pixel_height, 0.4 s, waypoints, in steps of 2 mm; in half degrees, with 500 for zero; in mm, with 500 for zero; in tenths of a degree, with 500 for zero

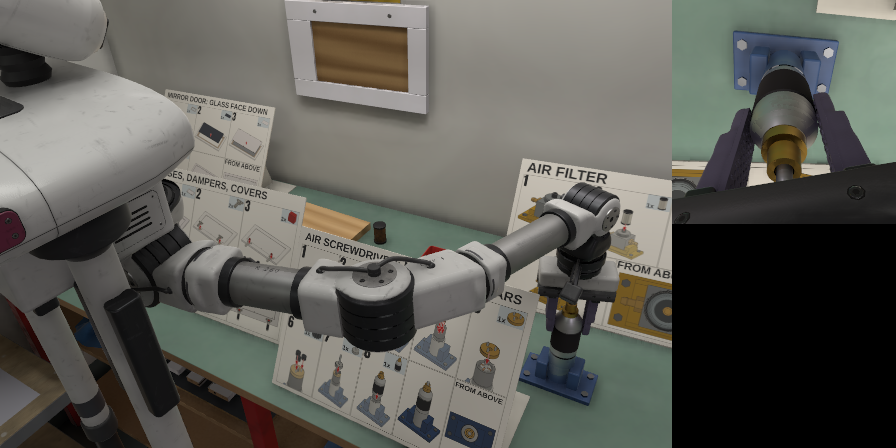R 326 684 695, 0 100 0, -97 0 25, 44. Base. Camera 1638, -5 55 84, 100 9 0

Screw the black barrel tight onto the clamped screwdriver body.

R566323477500500500515 B500500500
